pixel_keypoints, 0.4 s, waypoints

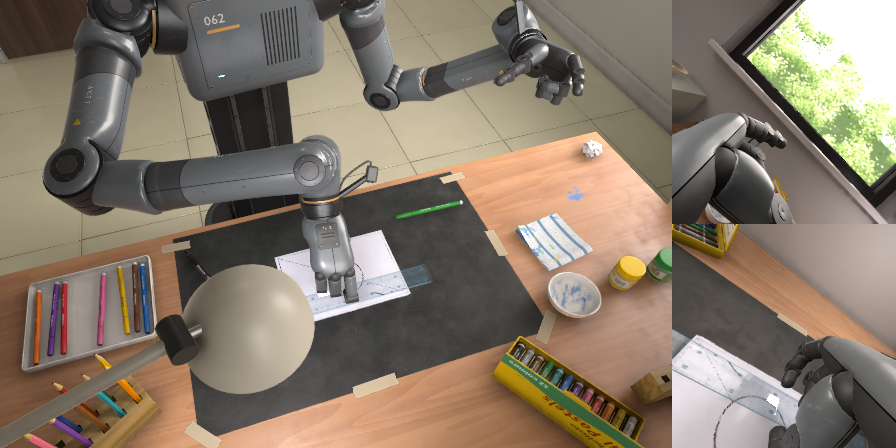R 5 100 833, 1 61 79, 16 78 -60, 24, tips 17 19 108, 26 74 109, 6 44 75, -13 40 67. L 320 -216 767, -55 67 -50, -83 -34 44, 71, tips 17 13 122, 29 -105 124, 6 -43 76, -13 -40 67. Camera 741, -1 -62 -79

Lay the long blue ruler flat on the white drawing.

R501537486499578490503615486t500498501i500502500m500500500r500500500 L724240500671286501732306498t500500500i500499500m500500500r500501500
